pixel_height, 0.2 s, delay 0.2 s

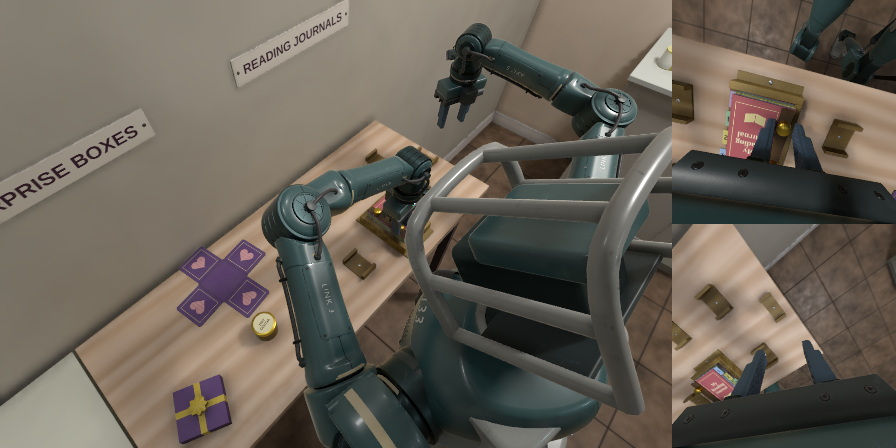R 294 644 779, 2 100 1, 92 -2 40, 51. L 148 746 514, 2 100 0, -67 1 -74, 25. Base. Camera 822, -1 82 57, 100 1 0

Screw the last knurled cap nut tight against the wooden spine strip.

R450119178 L400224076499487501484
